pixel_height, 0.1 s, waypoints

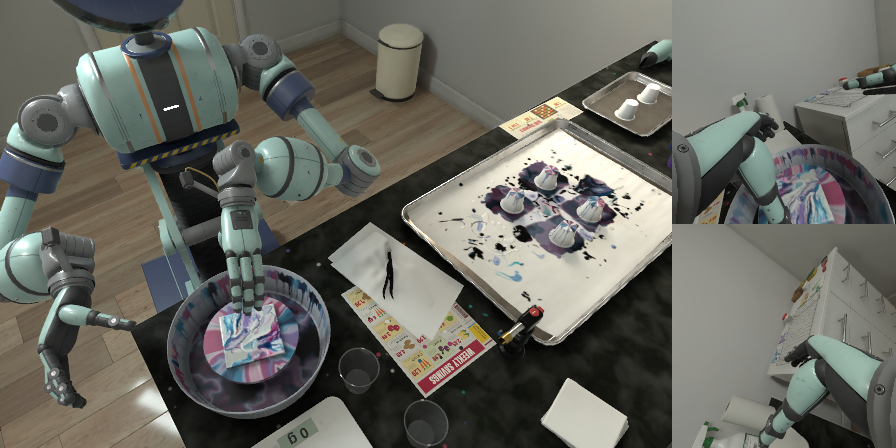R -339 617 273, 86 2 -51, -51 20 -84, 96, tips 15 -12 123, 21 106 124, 4 106 125, -13 107 122. L -182 668 430, -14 89 -44, -39 36 85, 96, tips -3 22 116, 21 -122 114, 4 -118 123, -14 -117 118. Camera 846, 0 76 65, 100 0 0

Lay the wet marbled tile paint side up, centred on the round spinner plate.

done
